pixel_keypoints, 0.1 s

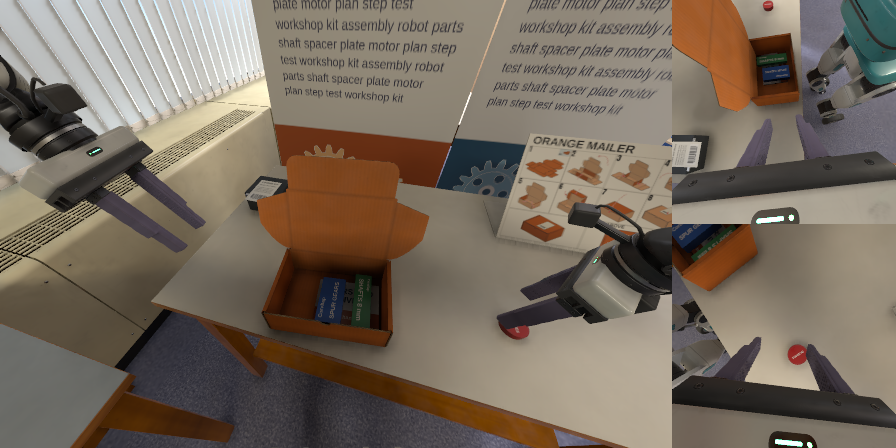R 343 153 417, -16 56 81, 81 -39 43, 84. L -256 14 383, 50 67 55, -13 69 -71, 44. Base. Head 0 44. Camera 1312, 0 -72 -69

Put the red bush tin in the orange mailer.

R788593490700654485715598501 L277430500339532500361492500
